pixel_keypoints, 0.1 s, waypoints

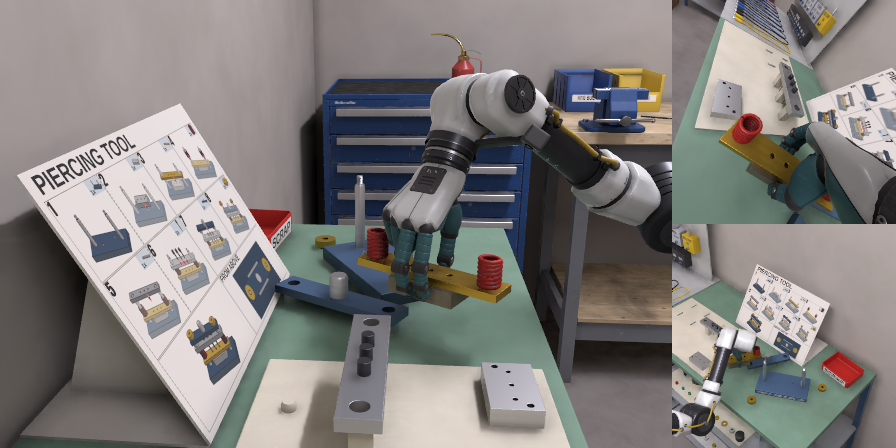R 115 68 827, 2 94 33, -62 27 -74, 45, tips 15 17 124, 24 77 125, 6 77 126, -10 42 56, -22 41 51. Base. Camera 1263, -2 -95 -31

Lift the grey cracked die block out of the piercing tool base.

R605487491613617485593640496t506554475i497469491m500472488r500500500l500500500 B500500500
